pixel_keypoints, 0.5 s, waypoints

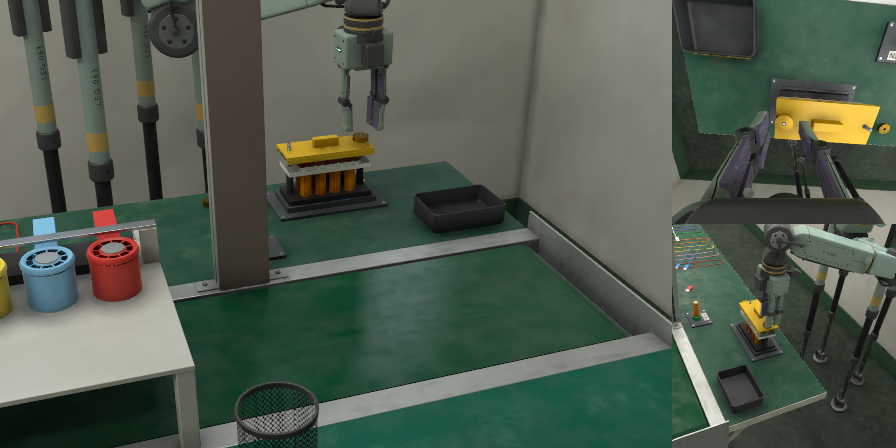R 42 -177 1443, -1 89 45, -92 17 -36, 38. Camera 633, 1 -89 -45

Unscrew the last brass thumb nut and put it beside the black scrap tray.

R525255507535358502512359512
